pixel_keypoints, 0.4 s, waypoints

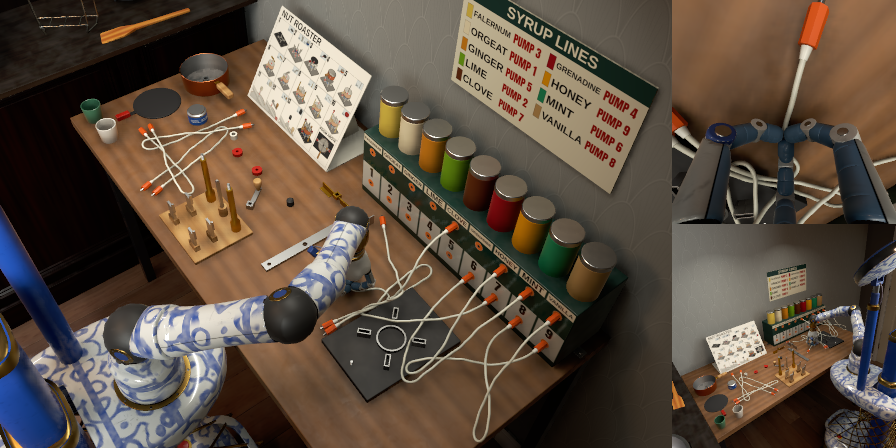R 35 153 1599, 1 62 79, 72 -55 43, 3, tips 0 -10 133, 8 4 134, -6 6 133. Base. Camera 1324, 0 -65 -76

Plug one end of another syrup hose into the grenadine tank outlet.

R514551500507601497520586502t500491499i508505499m489503499 B500500500
